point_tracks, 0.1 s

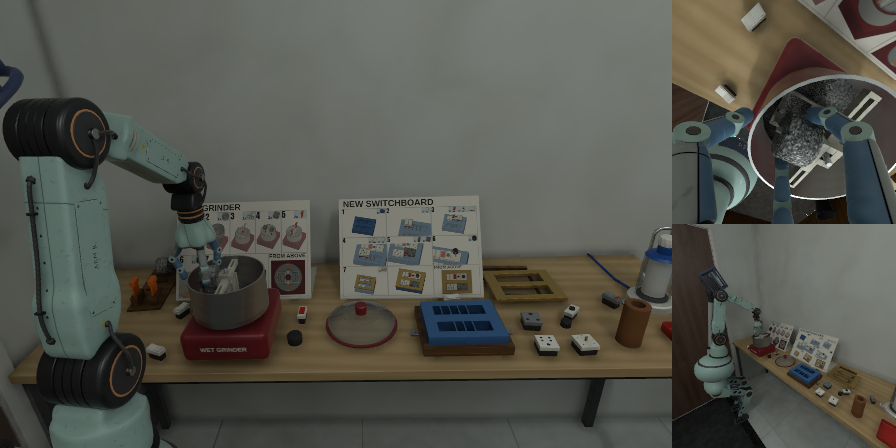R -332 125 1056, 5 92 40, 100 -3 -5, 66, tips 0 -47 146, 36 16 149, -33 16 150. Base. Camera 724, -5 -91 -41
0: (193.3, 229.4, 1.008)
1: (185.1, 273.6, 1.058)
2: (219.1, 272.6, 1.054)
3: (0.000, -0.047, 0.146)
4: (0.036, 0.016, 0.149)
5: (-0.033, 0.016, 0.150)
base: (0.000, 0.000, 0.000)

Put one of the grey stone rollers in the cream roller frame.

0: (194.2, 234.9, 1.014)
1: (189.1, 278.5, 1.063)
2: (217.1, 277.7, 1.059)
3: (0.000, -0.048, 0.146)
4: (0.026, 0.015, 0.148)
5: (-0.024, 0.015, 0.148)
